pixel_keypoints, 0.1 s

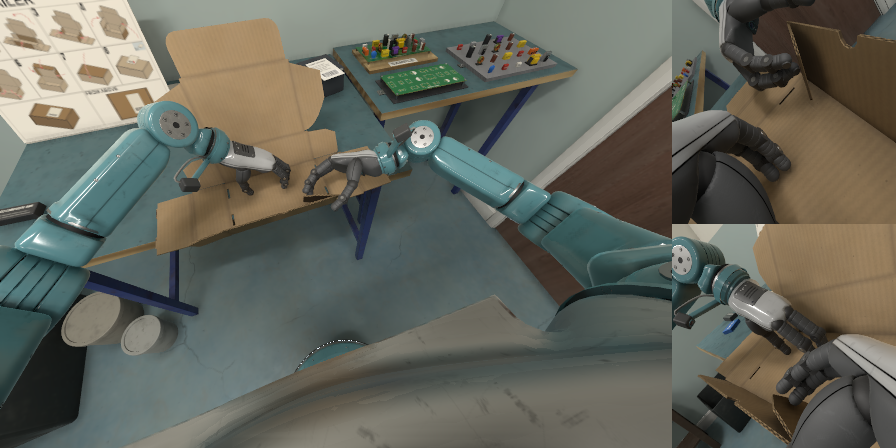R -28 -57 463, -57 81 -11, -74 -46 48, 63, tips 15 8 124, 21 86 126, 4 86 125. L -166 -89 542, -1 44 90, -94 29 -16, 65, tips 13 -5 124, 20 -86 125, 4 -85 125. Base. Camera 1220, 0 -51 -86

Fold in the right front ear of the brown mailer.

R518390504501471500471445506t501500500i500501500m500499500 L416398527416455523445444518t503494500i500507500 B500500500
